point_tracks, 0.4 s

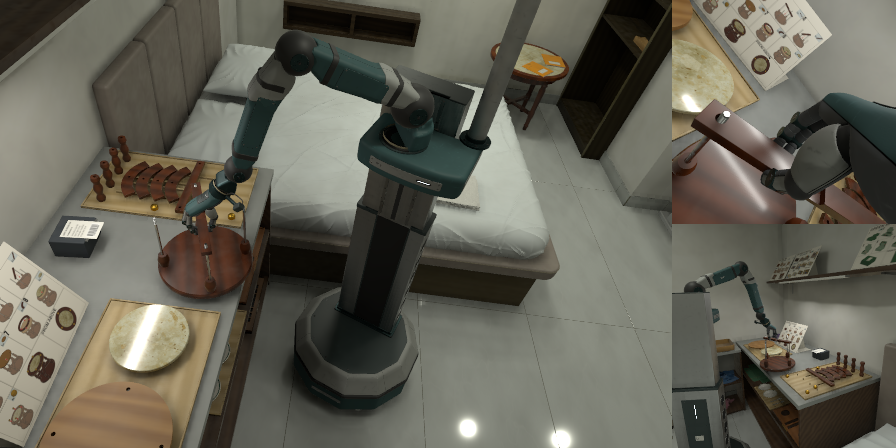R -392 14 1384, -11 69 72, -97 8 -22, 24, tips 15 26 124, 23 65 125, 6 66 125. Base. Camera 2048, 11 -70 -71
0: (197.1, 198.0, 1.298)
1: (209.1, 227.3, 1.389)
2: (193.5, 228.5, 1.379)
3: (0.015, 0.026, 0.124)
4: (0.023, 0.065, 0.125)
5: (0.006, 0.066, 0.125)
base: (0.000, 0.000, 0.000)

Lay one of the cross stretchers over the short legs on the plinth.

0: (199.4, 213.2, 1.341)
1: (208.3, 241.0, 1.430)
2: (198.2, 241.8, 1.423)
3: (0.020, 0.056, 0.113)
4: (0.021, 0.051, 0.120)
5: (0.006, 0.052, 0.120)
